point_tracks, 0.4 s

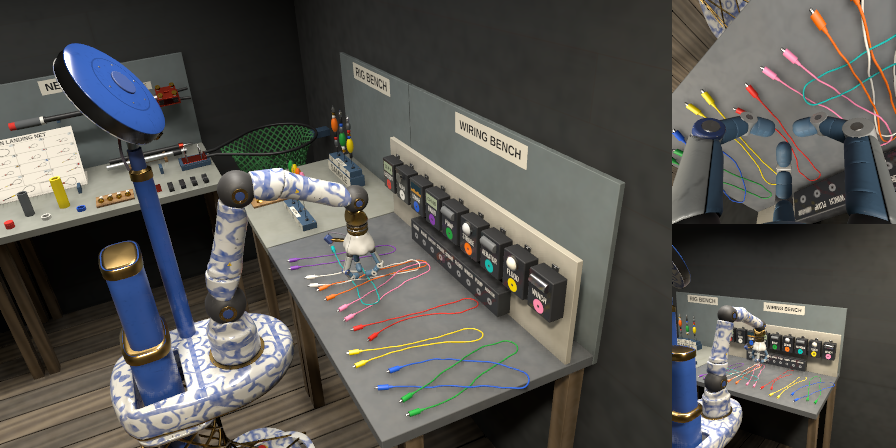R 75 149 1695, 9 87 49, 72 -40 57, 23, tips 0 -20 133, 17 10 133, -17 10 133. Base. Camera 1930, -10 -87 -49
0: (357.5, 238.9, 1.637)
1: (355.5, 277.2, 1.683)
2: (365.7, 270.6, 1.708)
3: (0.000, -0.020, 0.133)
4: (0.017, 0.010, 0.133)
5: (-0.017, 0.010, 0.133)
base: (0.000, 0.000, 0.000)

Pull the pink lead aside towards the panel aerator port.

0: (369.8, 247.3, 1.734)
1: (366.1, 281.6, 1.789)
2: (379.2, 278.3, 1.797)
3: (0.000, -0.019, 0.132)
